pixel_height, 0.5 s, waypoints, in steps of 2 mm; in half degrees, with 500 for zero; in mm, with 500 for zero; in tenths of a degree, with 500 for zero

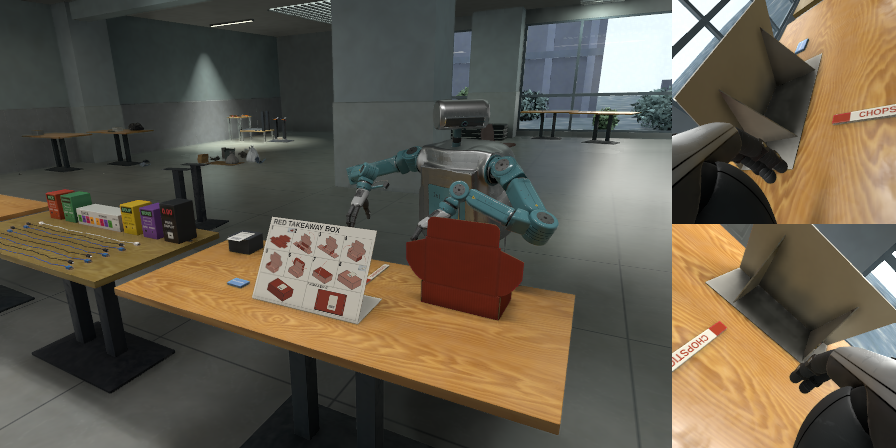R 86 534 1783, 0 100 1, -57 1 -82, 96, tips 16 -22 118, 21 116 118, 4 116 120. L 310 539 1471, -2 100 -1, 97 2 26, 87, tips 15 5 125, 21 -97 126, 4 -97 126. Base. Camera 1451, -1 29 96, 100 3 0

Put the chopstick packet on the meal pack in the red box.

R359221459500500500500t501499499i500500500m500500500 L427245456500500500501t500500500i500500500m500500500 B508466434
